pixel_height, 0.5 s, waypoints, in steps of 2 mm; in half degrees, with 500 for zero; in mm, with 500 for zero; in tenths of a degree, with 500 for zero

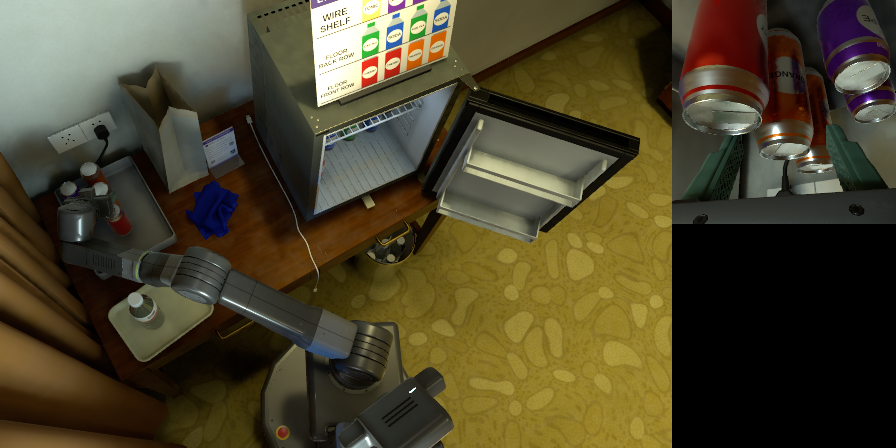R -517 1442 652, -8 77 64, -99 0 -13, 65. Base. Camera 2343, 8 92 38, 100 -9 0

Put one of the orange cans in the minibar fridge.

R102192435
